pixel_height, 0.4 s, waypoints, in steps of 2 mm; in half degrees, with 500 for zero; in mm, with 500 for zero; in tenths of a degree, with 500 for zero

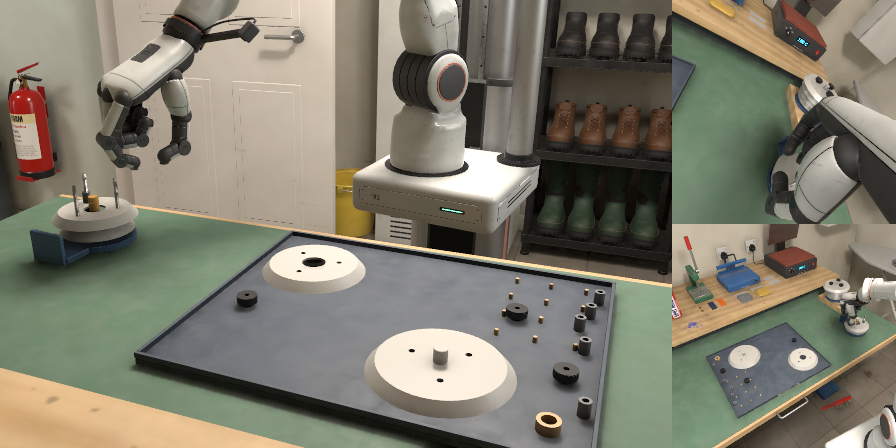R -282 306 1017, -5 100 -2, -72 -4 -69, 15, tips 25 41 155, 24 92 157, 9 62 105, -14 57 94, -30 55 84. Base. Camera 1263, 0 36 93, 100 0 0

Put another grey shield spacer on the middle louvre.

R232194467501471498501t500500500i501500499m500500499r500500500l500500500 B500500500
